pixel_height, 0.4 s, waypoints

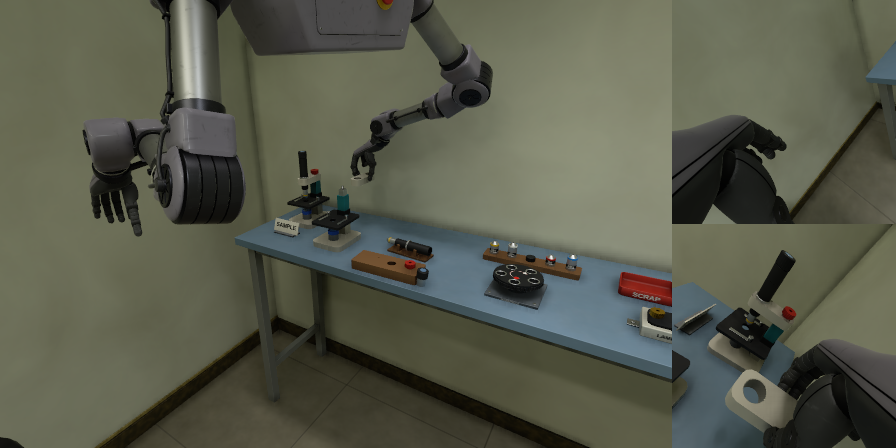R 83 382 1390, 0 100 1, -76 0 65, 34, tips 15 23 124, 23 72 125, 5 72 125, -12 42 56, -28 40 51. L -459 306 813, 1 100 1, 60 1 -80, 96, tips 15 12 123, 26 -105 124, 5 -106 125, -16 -106 122, -40 -102 103. Base. Camera 561, -2 37 93, 100 4 0

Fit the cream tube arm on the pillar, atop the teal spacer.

R349170219500500500485t505534487i499482495m500483494r500500500l500499500 L130222255500500501500 B500500500
